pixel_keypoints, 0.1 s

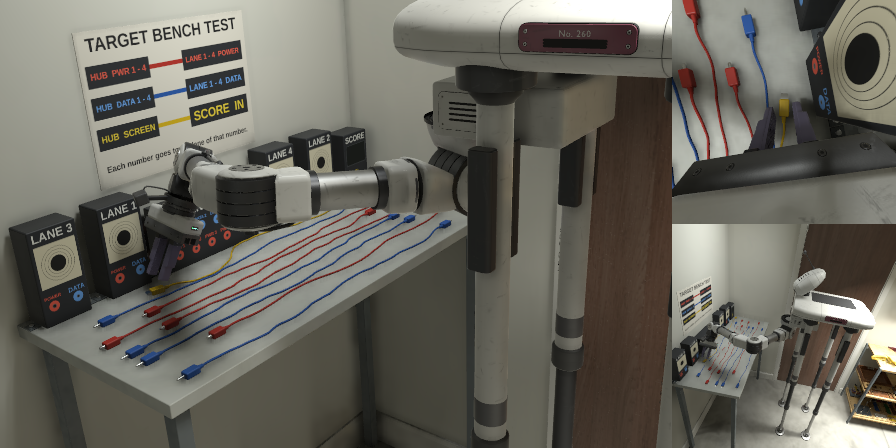R -344 92 1412, -32 94 8, -77 -31 56, 25. Base. Camera 1450, -7 -93 -35

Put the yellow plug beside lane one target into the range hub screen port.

R341483500330576500316564501
